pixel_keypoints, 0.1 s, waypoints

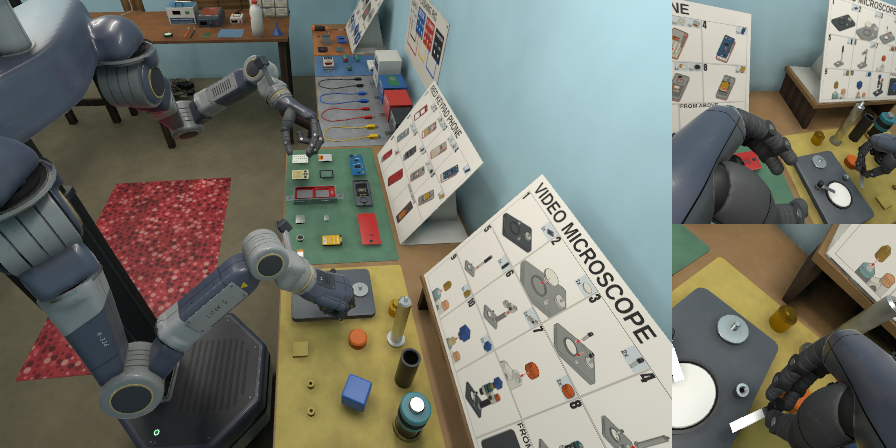R -8 178 772, -1 71 71, 99 -7 8, 5, tips 15 36 124, 24 57 126, 6 56 125, -10 42 60, -22 40 54. L -86 -175 866, -5 98 -17, -100 -4 4, 30, tips 15 -24 124, 24 -69 126, 6 -69 125, -10 -40 66, -22 -39 60. Base. Camera 739, 1 -71 -71

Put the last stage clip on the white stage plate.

R498556528494607526502607524t501506499i499496499m500499499r500499501l501500501 L466318500452388500475389500t500500500i500500500m500500500r500500500l501500500 B500500500
